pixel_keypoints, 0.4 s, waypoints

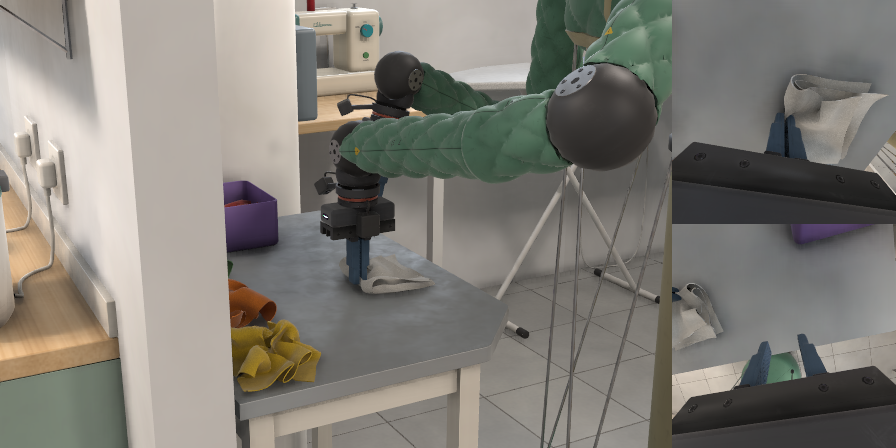R 64 -66 1765, -23 96 17, -43 -26 86, 38. L 35 83 1557, 1 96 29, 90 -13 42, 2. Base. Camera 560, -2 -96 -30

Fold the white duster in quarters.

R550349500 L537431502538538500528540501 B500500500
